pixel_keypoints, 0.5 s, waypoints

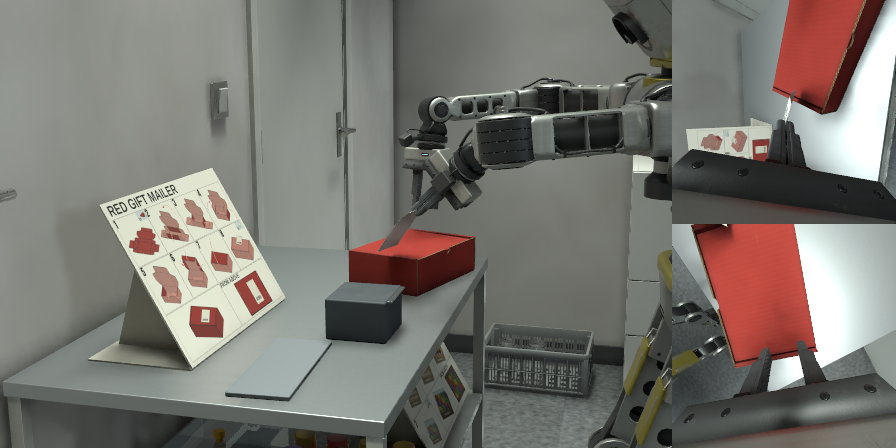R 200 -47 2135, -10 99 3, -82 -10 56, 36. L 165 -31 1876, -60 58 56, 55 80 -23, 0. Base. Camera 1355, -2 -98 -20

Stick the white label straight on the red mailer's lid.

R593388500 L634435585593479585588462584 B500500500
